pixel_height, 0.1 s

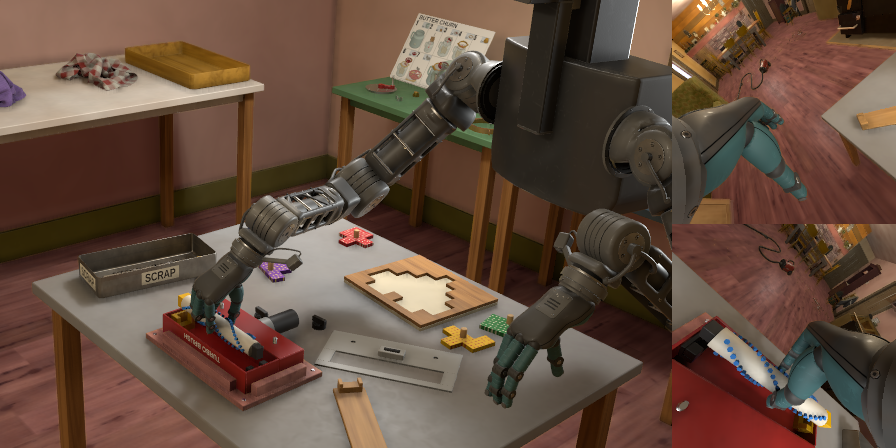R -172 863 1508, -16 98 15, -73 -1 -68, 28, tips 15 5 125, 16 53 126, 6 44 75, -10 40 66. L 303 684 1096, 0 100 0, 84 0 54, 96, tips 15 12 123, 21 -106 124, 4 -106 125, -13 -107 122. Base. Camera 947, 2 39 92, 100 -6 0

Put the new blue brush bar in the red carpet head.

R211331071500499499485t501508500i501494499m500500500r500500500 L526378263 B500500500
